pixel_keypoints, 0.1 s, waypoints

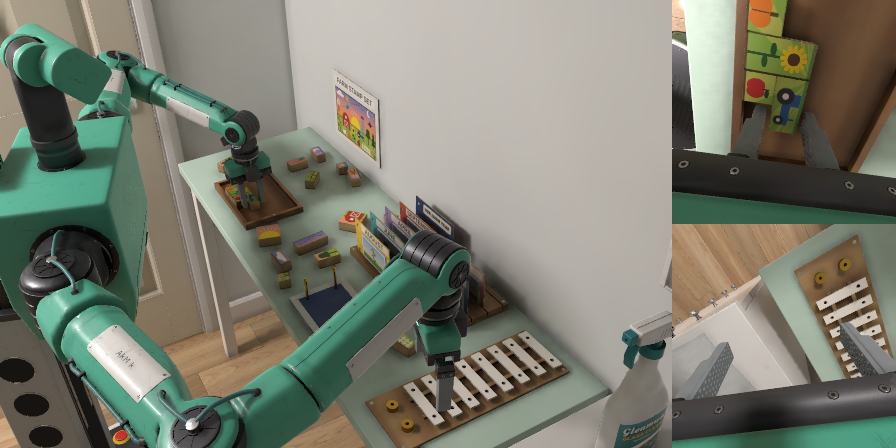R 145 222 1047, 6 82 57, -15 -55 82, 110. L -218 -64 1831, 7 82 56, 89 -31 35, 36. Base. Camera 1004, -6 -82 -57

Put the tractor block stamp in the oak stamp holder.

R596629500607768500584674500 L410403499425458499407466500 B500500500
